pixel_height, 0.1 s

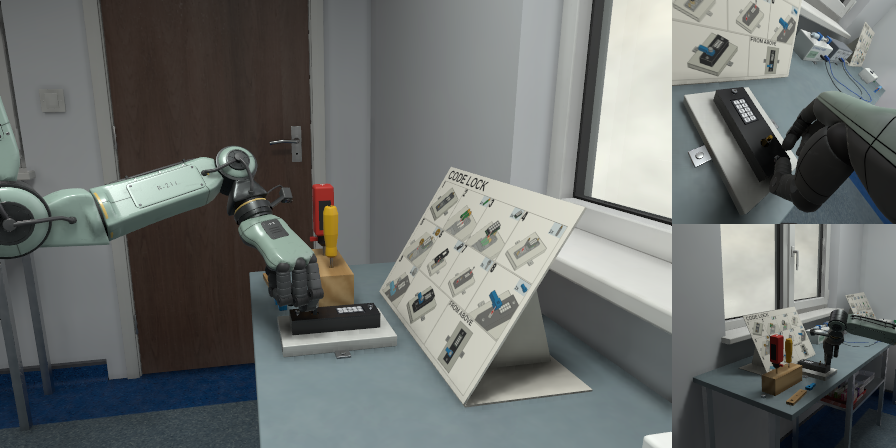R -72 340 793, 5 100 0, 65 -3 -76, 4, tips 22 40 129, 24 73 131, 8 52 89, -13 48 79. Base. Camera 398, 0 24 97, 100 1 0

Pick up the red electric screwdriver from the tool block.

R294297078500500500501t500500500i500501500m500500500r500500499 B500500500
